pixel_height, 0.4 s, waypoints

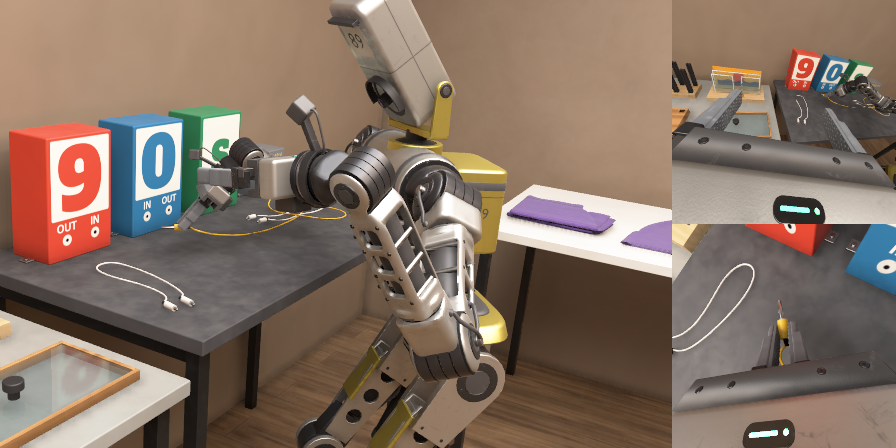R -299 502 1616, -61 77 -18, -27 0 96, 13. L -106 227 982, -74 16 66, 67 2 74, 110. Base. Camera 580, 2 28 96, 100 -9 0

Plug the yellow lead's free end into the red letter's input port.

R144227077500549501487 L241171353500500500500 B500500500
